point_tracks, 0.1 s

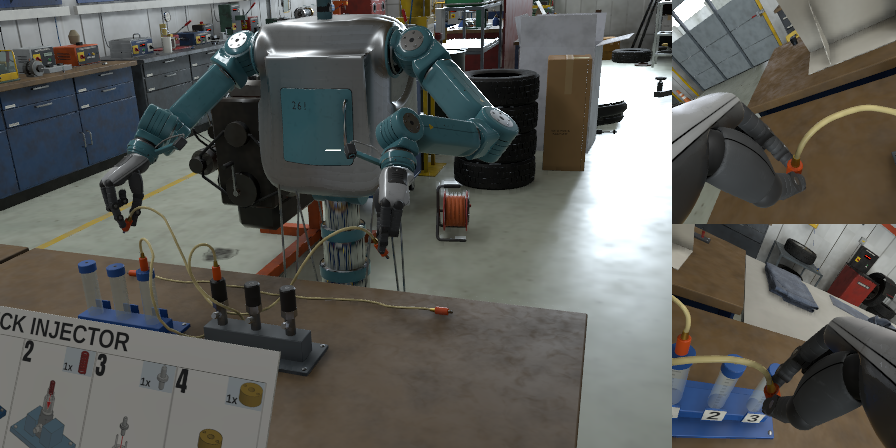R -426 -7 1350, 11 99 6, -75 12 -65, 1, tips 14 35 124, 20 57 126, 7 45 62. L 79 35 1156, -16 97 18, -8 -19 98, 2, tips 14 -34 124, 16 -57 126, 7 -45 62. Base. Camera 630, -5 -94 -34
0: (117.6, 160.4, 1.343)
1: (130.3, 218.7, 1.357)
2: (120.3, 220.0, 1.344)
3: (0.014, 0.035, 0.124)
4: (0.020, 0.057, 0.126)
5: (0.007, 0.045, 0.062)
10: (393.0, 175.5, 1.134)
11: (379.7, 241.9, 1.166)
12: (381.6, 244.8, 1.145)
13: (0.014, -0.034, 0.124)
14: (0.016, -0.057, 0.126)
15: (0.007, -0.045, 0.062)
base: (0.000, 0.000, 0.000)

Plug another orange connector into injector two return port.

0: (106.6, 160.7, 1.337)
1: (123.5, 217.8, 1.332)
2: (113.5, 219.1, 1.320)
3: (0.019, 0.063, 0.112)
4: (0.022, 0.029, 0.112)
5: (0.007, 0.045, 0.063)
10: (379.1, 175.7, 1.130)
11: (352.3, 239.0, 1.158)
12: (354.7, 241.9, 1.138)
13: (0.018, -0.060, 0.113)
14: (0.021, -0.031, 0.114)
